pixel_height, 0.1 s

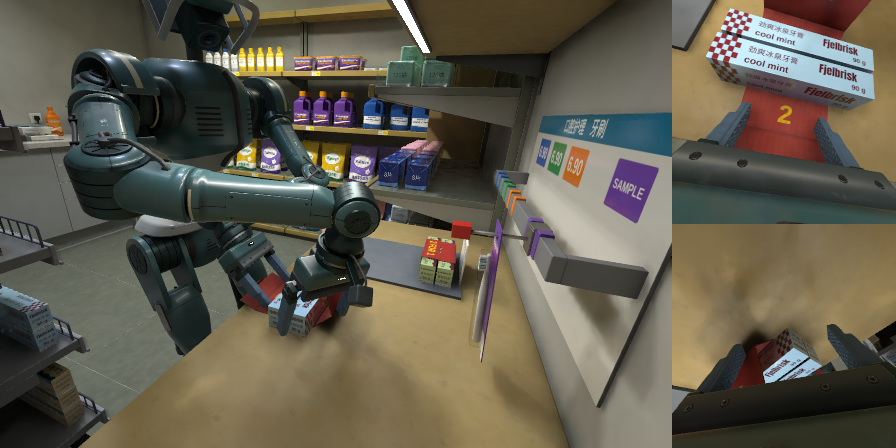R -23 320 420, -25 95 16, -80 -11 -59, 108. L -113 355 554, 65 72 -23, -34 0 -94, 84. Base. Camera 372, 1 34 94, 100 -4 0

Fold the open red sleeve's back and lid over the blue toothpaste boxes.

R309311059504499510500 L275290010501501502501 B500500500
